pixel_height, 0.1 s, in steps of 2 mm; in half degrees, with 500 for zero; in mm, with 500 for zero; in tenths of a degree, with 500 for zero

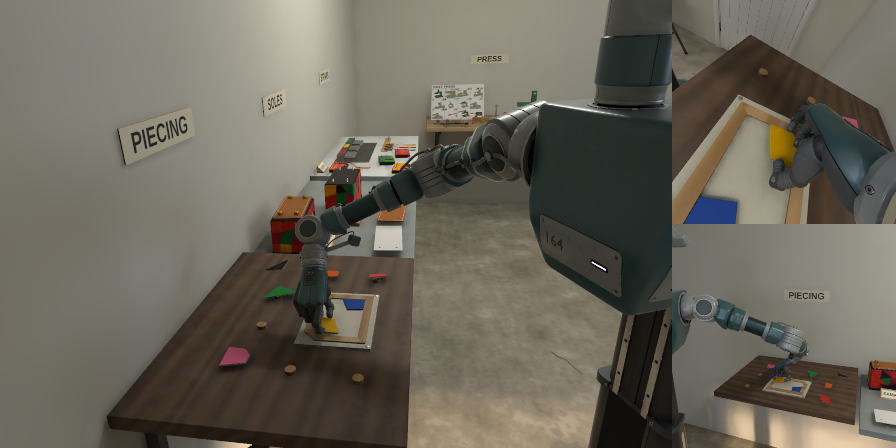R -47 611 916, 18 98 -4, -24 0 -97, 31, tips 16 15 108, 16 78 109, 7 44 67, -10 41 60, -22 40 54. Base. Camera 1446, -2 36 93, 100 4 0

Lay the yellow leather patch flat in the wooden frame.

R327325418498500496485t500503500i500497499m500500500r500500500l500500500 B500500500
